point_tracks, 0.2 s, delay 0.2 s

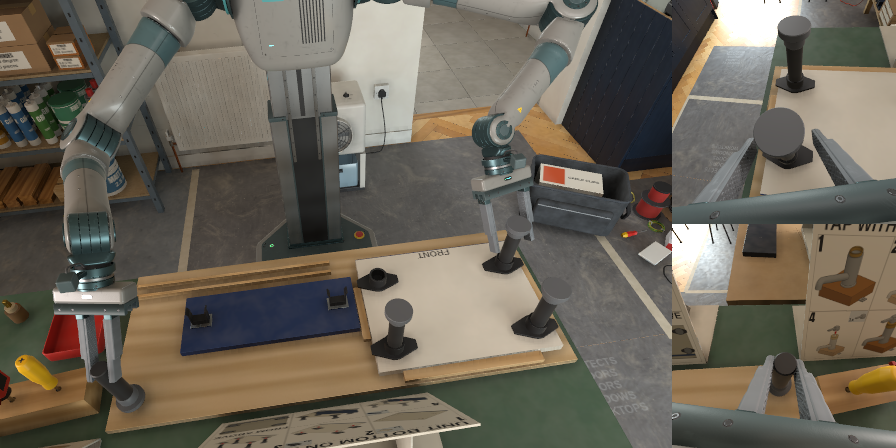R -420 271 785, 2 99 14, -100 1 8, 30. L 410 40 1010, 24 95 21, -93 29 -23, 84. Base. Camera 1749, -3 -69 -73
0: (96.7, 308.7, 0.767)
1: (116.4, 372.7, 0.782)
2: (90.0, 372.0, 0.787)
10: (502.2, 190.5, 0.985)
11: (491.9, 246.8, 0.998)
12: (529.1, 233.5, 1.022)
base: (0.000, 0.000, 0.000)

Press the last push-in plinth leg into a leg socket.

0: (120.9, 282.9, 0.769)
1: (148.1, 343.4, 0.790)
2: (130.1, 343.7, 0.802)
10: (494.6, 166.3, 0.976)
11: (481.5, 223.0, 0.987)
12: (517.7, 211.9, 1.019)
